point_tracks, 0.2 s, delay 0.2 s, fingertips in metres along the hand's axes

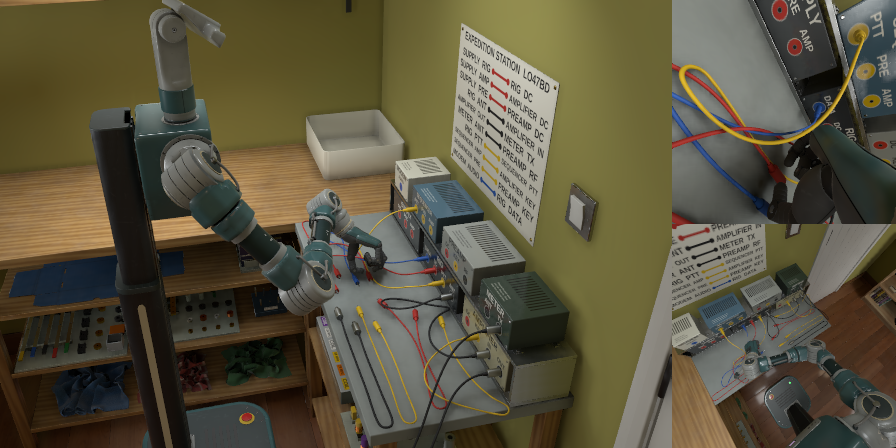R 87 134 1770, 10 99 8, 96 -12 24, 11, tips 18 28 107, 17 66 108, 7 43 74, -9 40 66, -21 39 60. Base. Camera 1031, -1 -86 -51
0: (363.2, 228.7, 1.760)
1: (362.0, 274.2, 1.766)
2: (373.2, 272.6, 1.773)
3 thumb: (0.018, 0.028, 0.107)
4 index: (0.017, 0.066, 0.108)
5 middle: (0.007, 0.043, 0.074)
6 ring: (-0.009, 0.040, 0.066)
7 little: (-0.021, 0.039, 0.060)
base: (0.000, 0.000, 0.000)

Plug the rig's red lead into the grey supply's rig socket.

0: (366.3, 232.0, 1.755)
1: (363.2, 276.9, 1.770)
2: (374.3, 275.6, 1.777)
5 middle: (0.007, 0.044, 0.073)
6 ring: (-0.010, 0.040, 0.065)
7 little: (-0.022, 0.039, 0.059)
